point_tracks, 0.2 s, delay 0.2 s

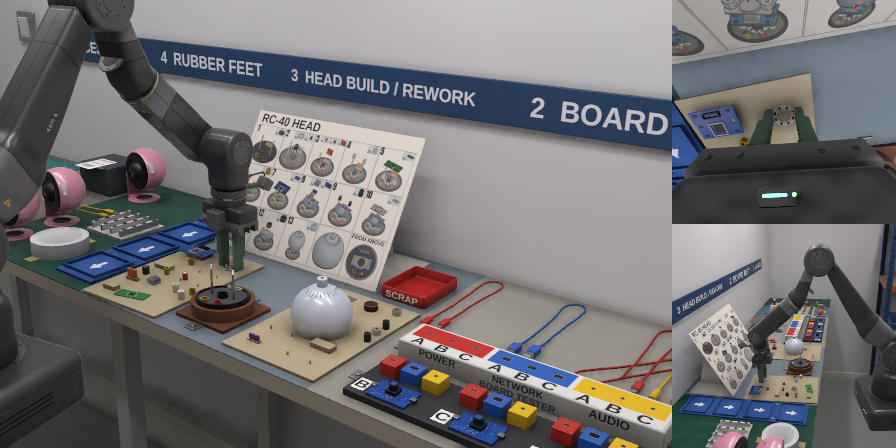R -204 74 1552, -2 95 32, 75 22 -63, 31. Base. Camera 596, 1 -95 -33
0: (228.4, 202.2, 1.513)
1: (221.5, 257.7, 1.568)
2: (238.9, 264.4, 1.536)
base: (0.000, 0.000, 0.000)

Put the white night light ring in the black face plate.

0: (227.6, 195.1, 1.491)
1: (220.3, 252.1, 1.543)
2: (238.3, 257.8, 1.516)
